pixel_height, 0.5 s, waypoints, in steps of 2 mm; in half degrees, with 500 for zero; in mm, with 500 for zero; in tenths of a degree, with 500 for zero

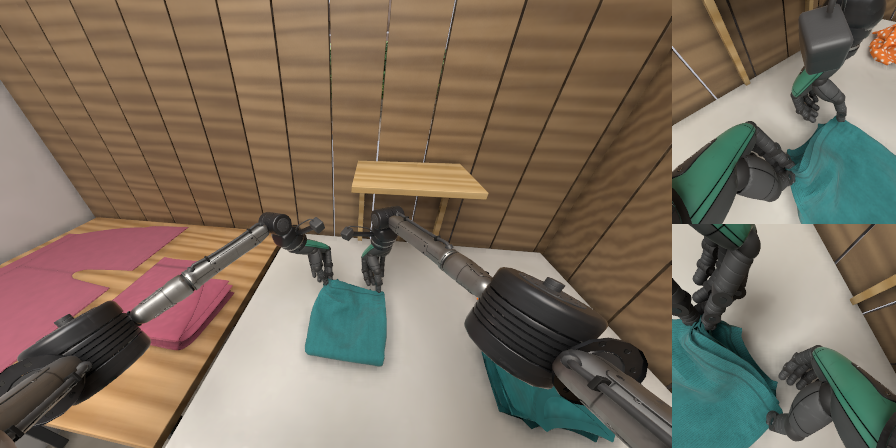R 103 501 456, 11 87 -48, -24 49 84, 44, tips 15 17 124, 21 76 125, 4 77 126, -13 77 122, -27 79 109. L -31 463 444, 26 89 -38, -47 -22 -85, 0, tips 15 -38 124, 22 -51 126, 5 -47 123, -13 -47 122, -28 -49 109. Base. Camera 1342, -1 54 84, 100 2 0

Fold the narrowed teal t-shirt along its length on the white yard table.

R372284418500499499499t500500500i500500500m500500500r500500500l500500500 L326278440t505463479i497525488m500506497r500499500l500499500
